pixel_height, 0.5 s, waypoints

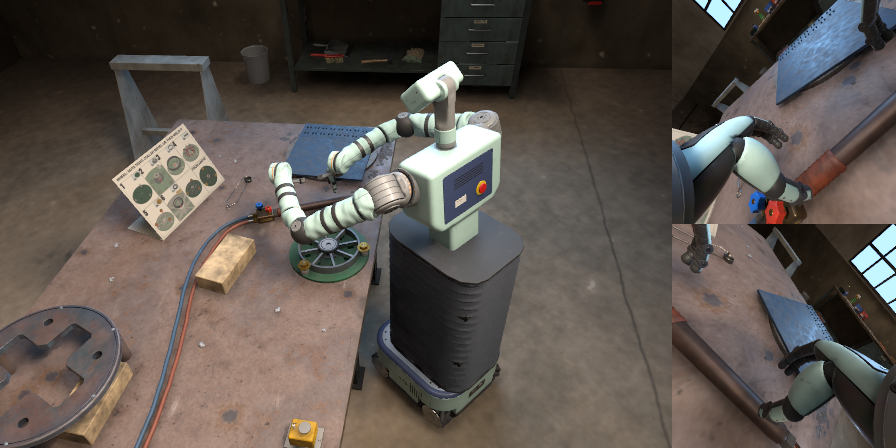R -97 1262 1635, 0 100 0, -24 0 97, 50, tips 13 8 104, 20 70 105, 5 70 105. L -285 1260 1590, 0 100 0, 23 0 -97, 62, tips 12 -2 104, 20 -76 105, 5 -77 105. Base. Camera 1361, -4 67 74, 100 7 0

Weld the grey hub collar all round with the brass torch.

R332185100500500500501t500499500i500500500m500500500 L286195091500502500500t500500500i500500500m500500500 B500500500
